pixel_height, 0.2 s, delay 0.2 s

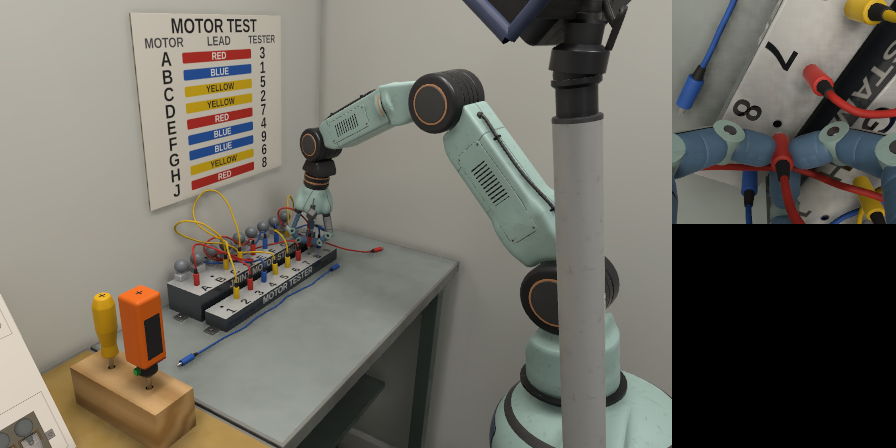R -50 523 1188, -11 99 7, -85 -12 51, 6, tips 0 -14 133, 10 6 133, -7 5 131. Base. Camera 587, 1 37 93, 100 -3 0

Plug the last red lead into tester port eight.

R309223112500500500494t500513491i483490486m514491489
